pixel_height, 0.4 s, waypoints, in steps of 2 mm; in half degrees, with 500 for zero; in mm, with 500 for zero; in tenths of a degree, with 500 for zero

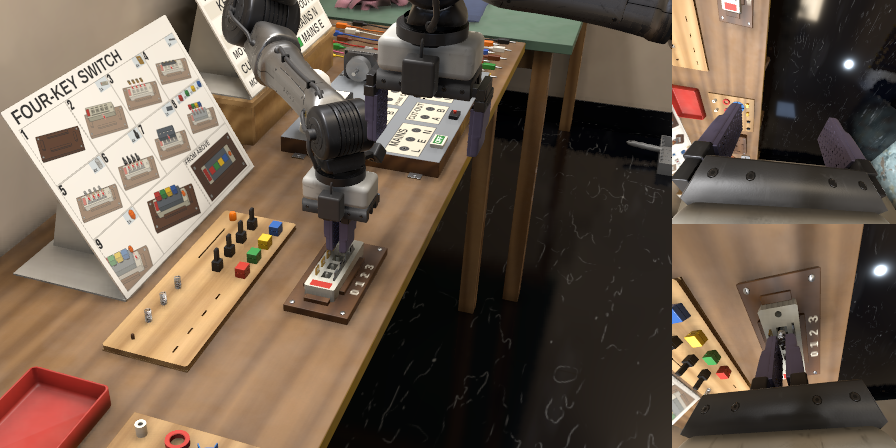R 7 667 1034, 0 100 1, 94 0 -34, 8. L 93 387 803, 0 100 0, 94 0 -34, 94. Base. Camera 1528, 0 53 85, 100 0 0

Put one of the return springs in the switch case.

R339240427500500500492 L425130571 B500500500
